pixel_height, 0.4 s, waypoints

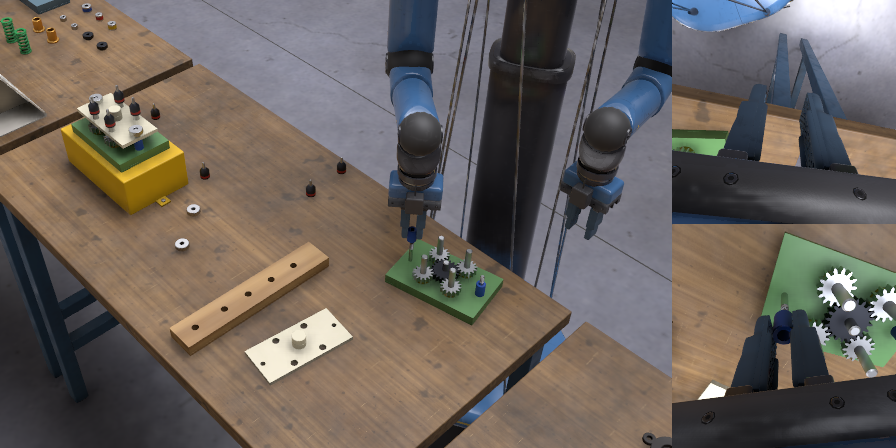R 143 1111 1176, 0 100 0, 99 0 -12, 17. L 456 1096 1170, 0 100 0, 72 0 -69, 30. Base. Camera 1215, 0 68 73, 100 0 0

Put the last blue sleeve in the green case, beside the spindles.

R411232094499501500483 L580225118 B500500500
